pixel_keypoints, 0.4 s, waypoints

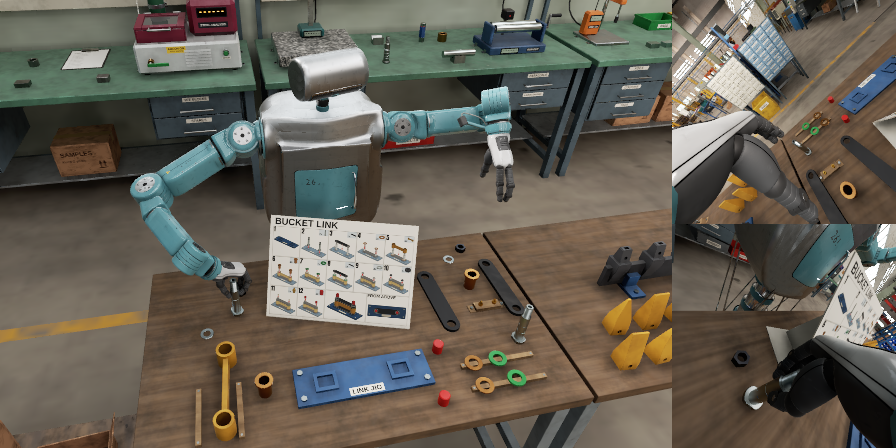R -291 194 1406, -2 79 62, 82 -34 46, 17, tips 15 30 124, 24 61 125, 6 62 125. L 425 -105 1334, -2 79 62, -20 -61 77, 96, tips 15 12 123, 21 -106 124, 4 -106 125. Base. Camera 1118, 2 -79 -62

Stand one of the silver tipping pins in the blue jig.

R398546472399596476407593470t502524491i497487495m500490496 L664383500645424500664459500 B500500500
